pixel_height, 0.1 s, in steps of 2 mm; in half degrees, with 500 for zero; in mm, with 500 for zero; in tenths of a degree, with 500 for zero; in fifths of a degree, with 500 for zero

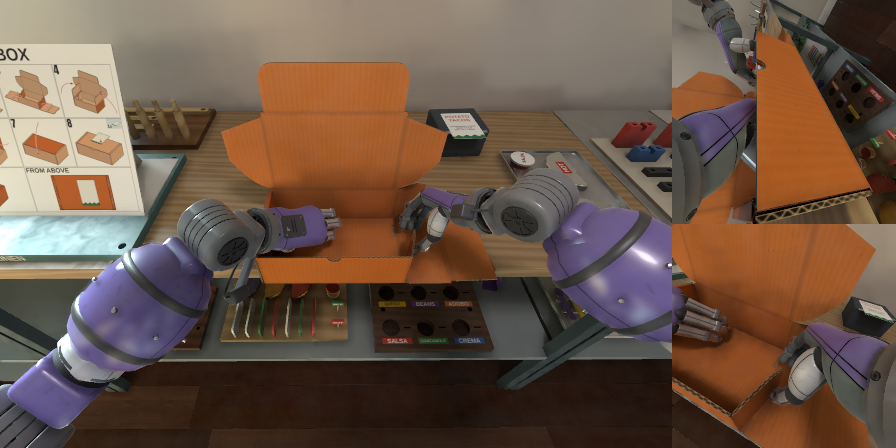R 137 427 359, -38 93 -2, -13 -3 99, 43, tips 14 17 124, 21 75 125, 4 75 125, -12 76 122. L -59 444 370, -9 79 60, -97 5 -22, 79, tips 14 1 124, 21 -93 126, 4 -93 125, -12 -94 122. Base. Head 0 48. Camera 1301, 0 74 67, 100 0 0

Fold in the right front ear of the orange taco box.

R393234436498506490498t500503500i500500500m500500500r500500500 L304241422497500500485t507494501i501499500m500500500r500500500 B500500500
